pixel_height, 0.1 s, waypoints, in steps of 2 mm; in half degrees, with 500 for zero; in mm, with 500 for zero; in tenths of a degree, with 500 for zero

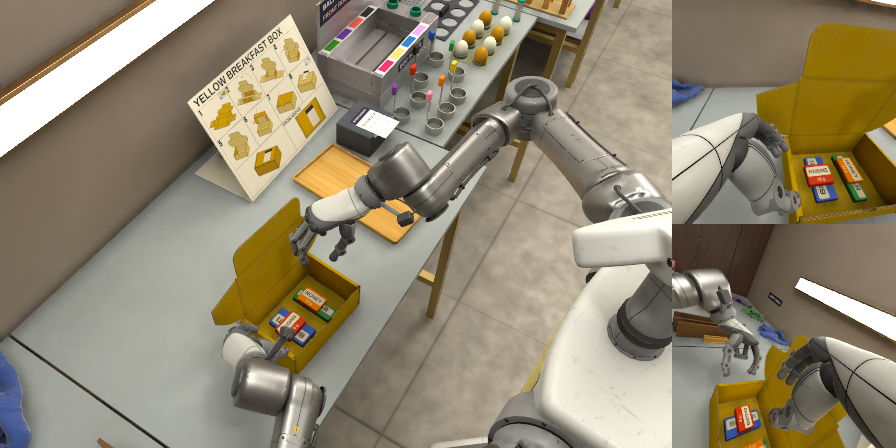R -29 928 660, -23 96 -18, -95 -26 -17, 42, tips 14 22 134, 26 80 135, 7 80 136, -11 43 71. L -131 1052 545, 37 79 48, 87 -11 -48, 59, tips 12 -13 134, 25 -88 135, 7 -88 135, -11 -44 71. Base. Camera 1969, 0 78 62, 100 0 0

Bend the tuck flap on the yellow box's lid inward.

R309246534494518504501t500500500m500500500r500500499 L266340458500500501499t500500500i500500500m500500500r500500500 B500501500
